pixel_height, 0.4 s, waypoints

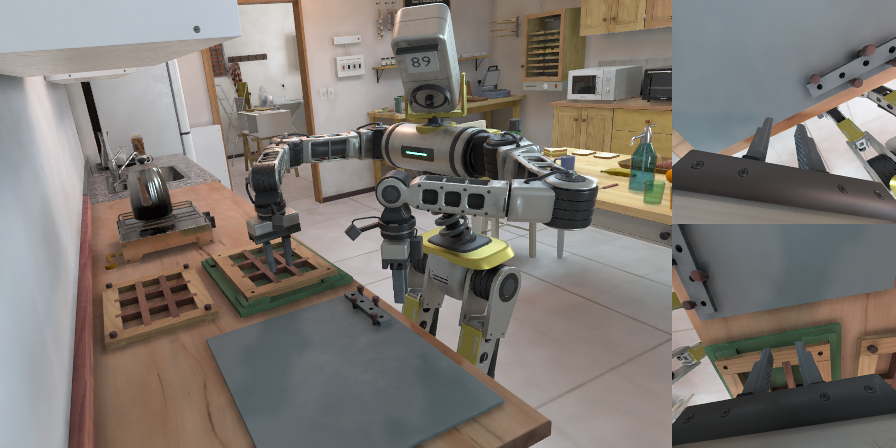R -172 430 1038, 2 100 5, -87 4 -50, 32. L 86 436 852, 0 100 0, 26 0 97, 31. Base. Camera 544, -3 32 95, 100 10 0

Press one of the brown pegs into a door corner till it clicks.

R279263114500500500500 L400291108500501499500 B500500594
